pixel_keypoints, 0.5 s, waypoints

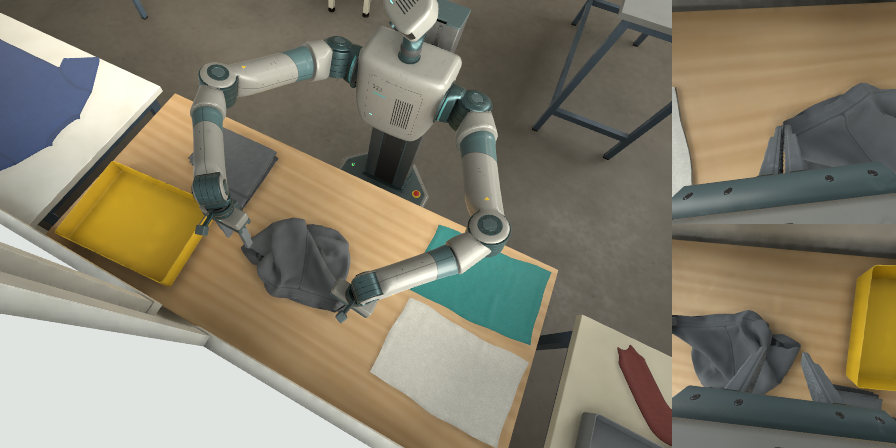R -300 43 1059, 2 49 87, -87 -42 25, 64. L 10 269 1111, -28 41 87, -83 -55 -1, 4. Base. Camera 1986, 1 -38 -92

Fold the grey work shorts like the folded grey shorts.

R391490500413528500392511500 L518613471503622473507627473 B500500500
